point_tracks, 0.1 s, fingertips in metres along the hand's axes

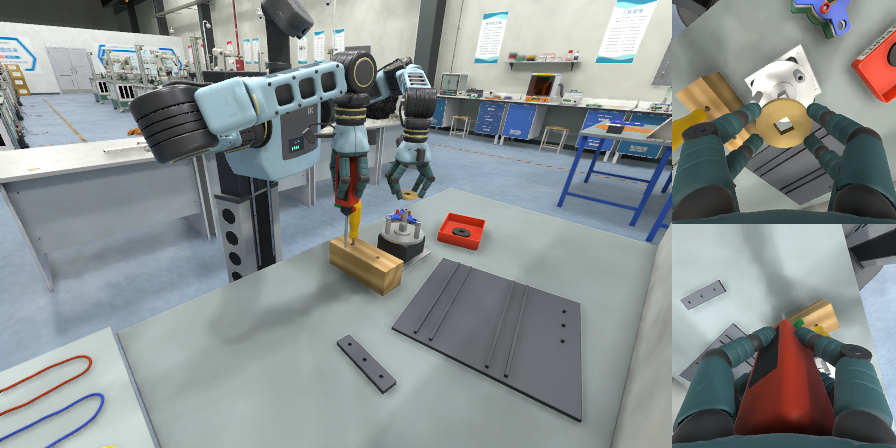R 25 -73 642, -2 89 45, -24 -44 86, 16, tips 20 -15 129, 19 17 130, -19 19 131, -19 -17 130. L 191 -87 815, -2 89 45, 97 -8 22, 43, tips 19 29 131, 19 -30 131, -19 -30 131, -19 29 131. Base. Camera 476, 2 -90 -44
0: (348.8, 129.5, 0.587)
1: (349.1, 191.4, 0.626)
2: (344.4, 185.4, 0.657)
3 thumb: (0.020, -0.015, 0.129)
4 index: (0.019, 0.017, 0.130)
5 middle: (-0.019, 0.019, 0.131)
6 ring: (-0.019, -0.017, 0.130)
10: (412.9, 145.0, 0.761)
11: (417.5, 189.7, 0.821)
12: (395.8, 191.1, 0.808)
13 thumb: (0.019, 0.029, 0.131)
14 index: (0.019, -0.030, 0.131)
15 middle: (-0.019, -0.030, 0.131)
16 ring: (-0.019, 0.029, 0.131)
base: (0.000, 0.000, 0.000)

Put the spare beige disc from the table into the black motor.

0: (348.9, 128.9, 0.587)
1: (348.2, 189.6, 0.632)
2: (345.4, 186.1, 0.651)
3 thumb: (0.018, 0.012, 0.114)
4 index: (0.019, -0.024, 0.101)
5 middle: (-0.019, -0.024, 0.100)
6 ring: (-0.018, 0.024, 0.100)
10: (410.6, 160.8, 0.778)
11: (412.7, 203.7, 0.836)
12: (396.5, 204.9, 0.826)
13 thumb: (0.019, 0.027, 0.131)
14 index: (0.019, -0.024, 0.130)
15 middle: (-0.019, -0.025, 0.130)
16 ring: (-0.019, 0.024, 0.130)
